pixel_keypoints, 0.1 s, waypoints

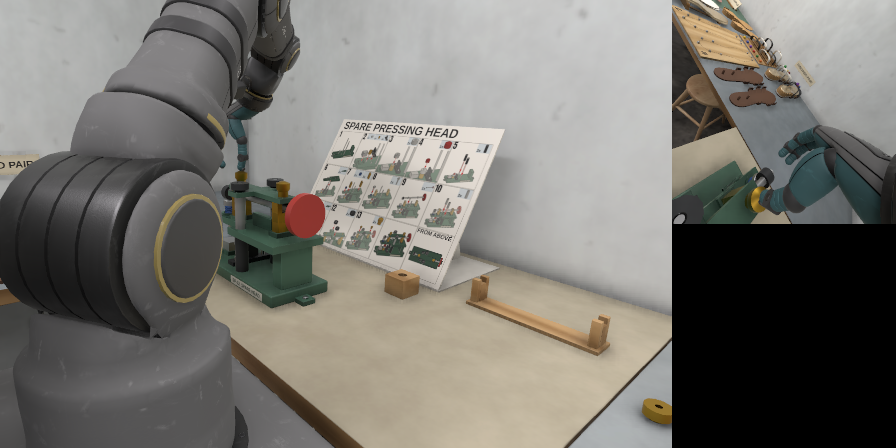R -190 -108 805, 0 97 25, -82 -15 55, 45, tips 12 12 104, 18 69 105, 3 69 105. Base. Camera 1117, 3 -97 -25

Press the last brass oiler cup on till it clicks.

R390286493407394491379389496t503495501i500501500m500501500 B500500500
